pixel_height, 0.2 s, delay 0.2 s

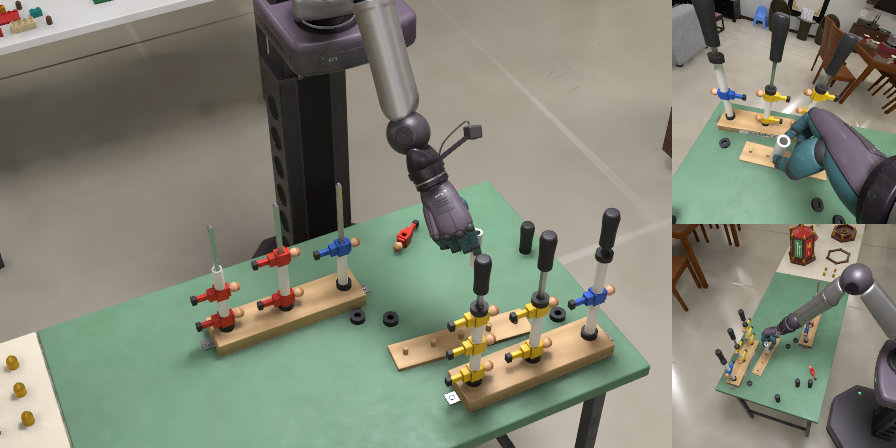R 195 1274 1309, 39 92 6, 18 -1 -98, 5, tips 15 32 124, 16 59 125, 7 44 63, -10 41 57, -22 41 51. Base. Camera 1464, -3 68 73, 100 4 0

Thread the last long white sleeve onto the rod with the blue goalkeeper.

R417192293501534500495t501516495i503483494m500500500r500502499l500500500 B500500500
